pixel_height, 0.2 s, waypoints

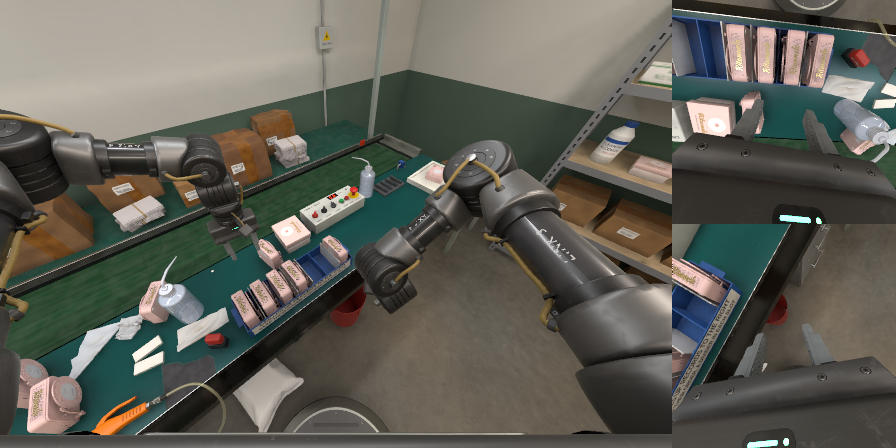R 138 610 340, 9 84 54, 99 0 -16, 50. L -260 515 394, 3 100 -6, -85 -1 -53, 56. Base. Head 0 46. Camera 747, 0 72 70, 100 0 0

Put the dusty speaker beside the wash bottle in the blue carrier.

R381283137 L222253232497508499500 B500500500
